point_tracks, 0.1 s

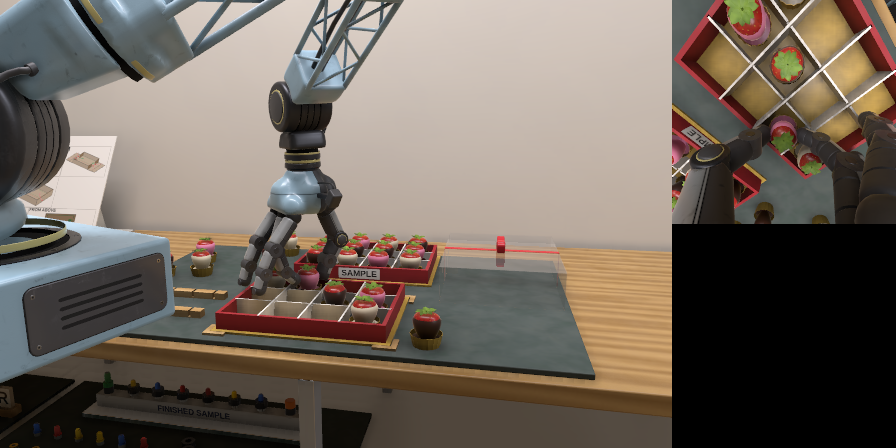R -48 80 1021, 3 98 21, -86 14 -50, 31, tips 0 -29 176, 30 103 172, 0 25 178, -30 103 172. Camera 353, -2 -98 -21
0: (303.5, 200.8, 0.996)
1: (319.6, 267.2, 1.033)
2: (293.6, 272.3, 1.008)
3: (0.000, -0.029, 0.176)
4: (0.030, 0.103, 0.172)
5: (0.000, 0.025, 0.178)
6: (-0.030, 0.103, 0.172)

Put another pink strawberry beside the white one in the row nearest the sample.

0: (303.5, 202.1, 0.996)
1: (315.9, 269.1, 1.030)
2: (297.6, 272.8, 1.012)
3: (0.000, -0.024, 0.174)
5: (0.000, 0.017, 0.176)
